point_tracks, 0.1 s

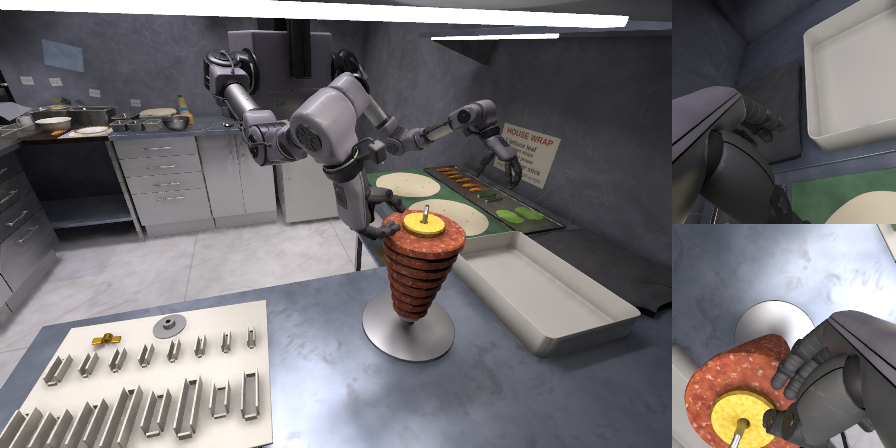R 108 -12 571, 80 15 59, -33 92 22, 18, tips 15 30 124, 22 63 125, 5 63 126, -12 42 56, -27 39 51. L 522 -146 1034, -1 87 50, -63 -39 67, 96, tips 15 12 123, 26 -105 124, 5 -106 125, -16 -106 122, -40 -102 103. Base. Camera 590, 1 -87 -50
0: (342.8, 204.6, 0.500)
1: (398.2, 206.9, 0.566)
2: (390.4, 226.0, 0.575)
3: (0.015, 0.030, 0.124)
4: (0.022, 0.063, 0.125)
5: (0.005, 0.063, 0.126)
6: (-0.012, 0.042, 0.056)
7: (-0.027, 0.039, 0.051)
10: (503.0, 142.5, 0.975)
11: (476.6, 173.6, 1.073)
12: (510.6, 184.1, 0.995)
13: (0.015, 0.012, 0.123)
14: (0.026, -0.105, 0.124)
15: (0.005, -0.106, 0.125)
16: (-0.016, -0.106, 0.122)
17: (-0.040, -0.102, 0.103)
base: (0.000, 0.000, 0.000)

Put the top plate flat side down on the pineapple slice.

0: (314.1, 207.3, 0.506)
1: (373.8, 210.8, 0.569)
2: (365.0, 233.9, 0.576)
3: (0.015, 0.027, 0.124)
4: (0.022, 0.066, 0.125)
5: (0.005, 0.067, 0.125)
6: (-0.012, 0.041, 0.062)
7: (-0.027, 0.038, 0.057)
10: (502.9, 142.6, 0.975)
11: (476.5, 173.7, 1.073)
12: (510.5, 184.1, 0.995)
